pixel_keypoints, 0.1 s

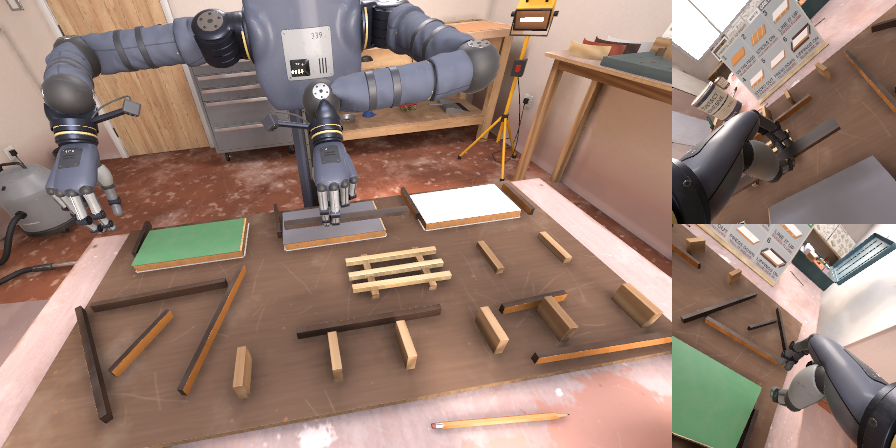R -428 -13 581, 6 78 63, 14 61 -78, 34, tips 15 22 124, 23 71 125, 6 71 125, -10 40 66, -22 39 60. L -12 -16 599, 8 84 54, -14 -53 84, 13, tips 15 -32 124, 23 -60 125, 6 -60 125, -10 -43 56, -22 -41 51. Base. Camera 482, -6 -78 -63

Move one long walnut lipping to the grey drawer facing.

R238403501283475504270503497t500500500i500499500m500500500r500500499l500500500 L455402489465487478466495495t503472488i498515494m499515493r500500500l500500500 B500500500
